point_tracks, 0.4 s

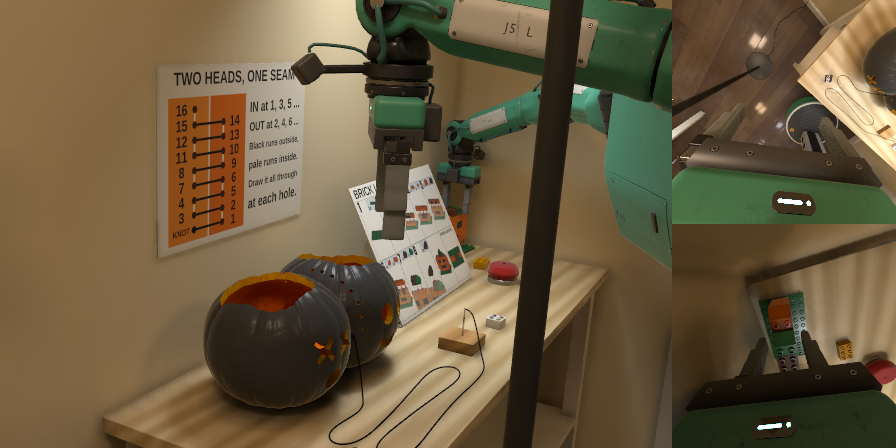R 333 -46 2226, -5 97 24, 83 18 -54, 49. L 54 -11 824, -5 97 24, -1 -24 97, 110. Base. Camera 1345, 5 -97 -24
0: (458.7, 164.0, 2.197)
1: (443.6, 204.6, 2.244)
2: (466.3, 208.7, 2.207)
10: (395.4, 94.4, 0.795)
11: (383.7, 198.9, 0.887)
12: (392.9, 227.4, 0.761)
base: (0.000, 0.000, 0.000)

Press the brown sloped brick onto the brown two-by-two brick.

0: (459.6, 162.0, 2.194)
1: (444.4, 202.7, 2.241)
2: (467.1, 206.8, 2.204)
10: (395.4, 94.6, 0.795)
11: (383.7, 199.2, 0.887)
12: (392.9, 227.7, 0.760)
